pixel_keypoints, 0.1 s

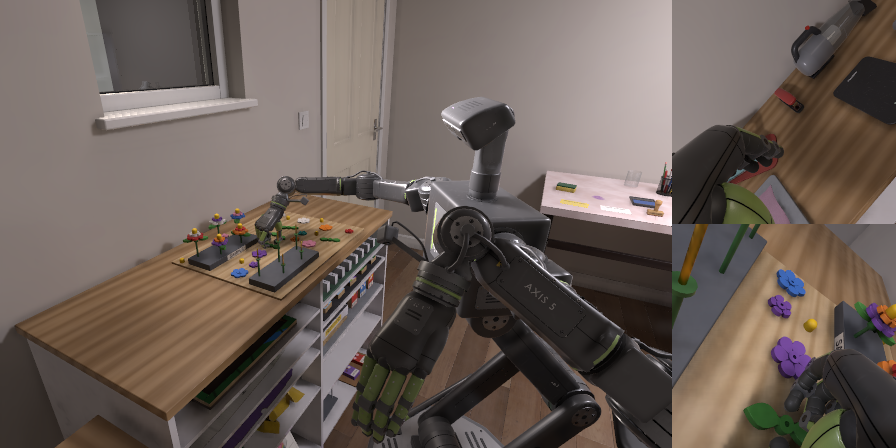R -230 81 1398, -2 92 39, -59 31 -74, 13, tips 18 27 106, 18 66 108, 6 44 74, -10 40 66, -21 39 59. L 72 218 509, -1 92 39, 70 -27 66, 96, tips 15 12 123, 21 -106 124, 4 -106 125, -13 -107 122, -28 -104 102. Base. Camera 637, 1 -92 -40

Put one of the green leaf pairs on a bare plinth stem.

R433487501t500500500i500500500m500500500r500500500l500499501 L560635500 B500500500
